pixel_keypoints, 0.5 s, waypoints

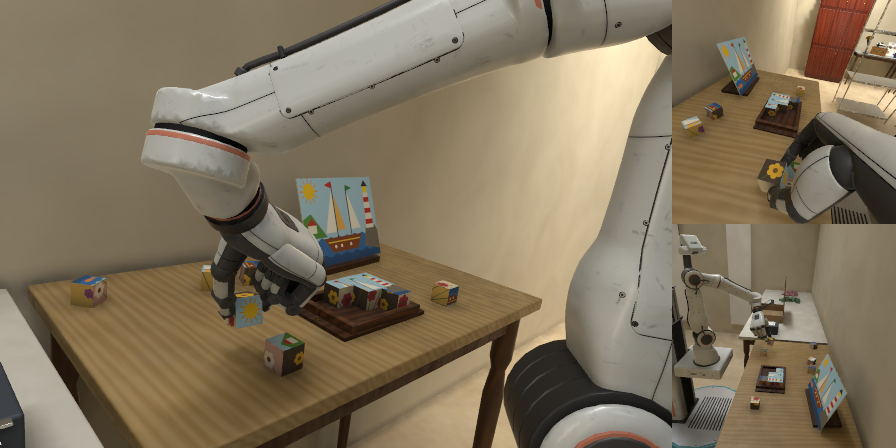R -119 106 626, -38 77 52, 78 -4 63, 18, tips 22 39 176, 21 95 177, 9 63 90, -14 58 81, -31 58 73. Base. Camera 349, 11 -97 -21

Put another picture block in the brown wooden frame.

R448485595421601557432596547t502521495i503480494m500501499r499503498l501500500 B500500500
